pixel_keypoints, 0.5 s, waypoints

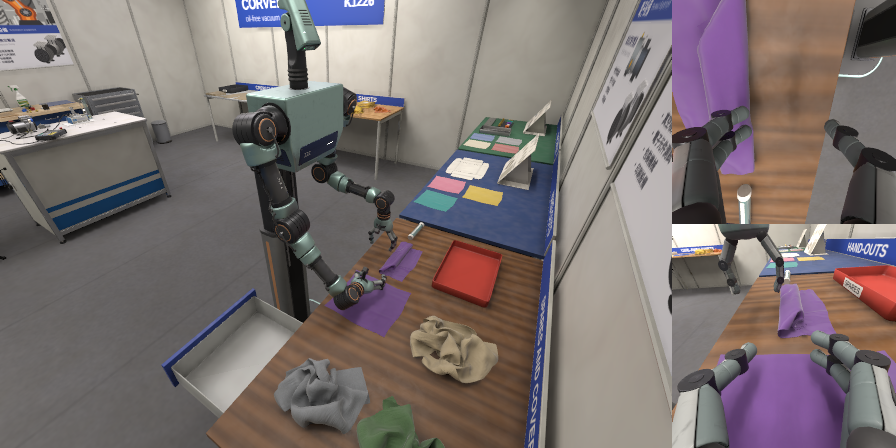R 158 216 1250, 52 -18 84, 84 28 -46, 60, tips 0 -39 146, 12 37 146, -12 37 146. L 219 96 1418, 4 85 53, -84 -26 48, 83, tips 0 55 146, 12 -46 147, -12 -44 146. Base. Camera 1716, -2 -84 -55

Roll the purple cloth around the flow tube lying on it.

R524591500527570502546582498t500500500i500501500m500500500 L550498491542526487556533497t500483500i500515500m500513500 B500500500
